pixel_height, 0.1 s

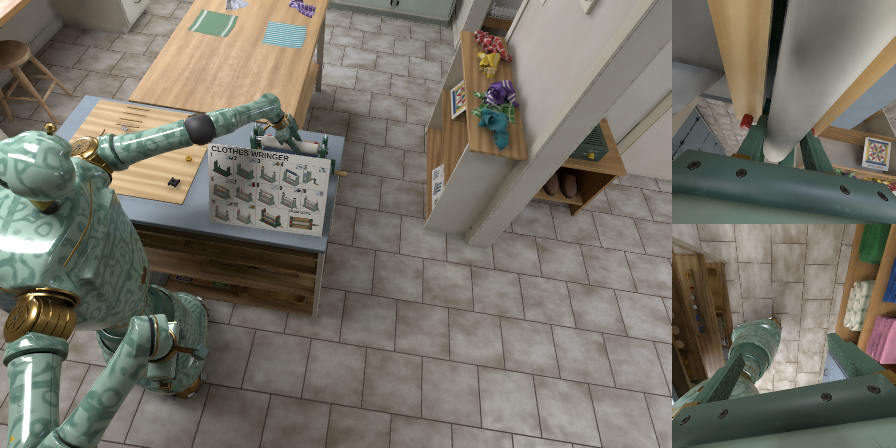R -290 947 203, 0 100 0, 11 0 -99, 110. L -50 1084 1047, 53 85 -7, 12 0 99, 42. Base. Camera 1219, 7 84 54, 100 -9 0

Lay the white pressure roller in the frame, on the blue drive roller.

R177361273 L298147127500500500490 B500500500
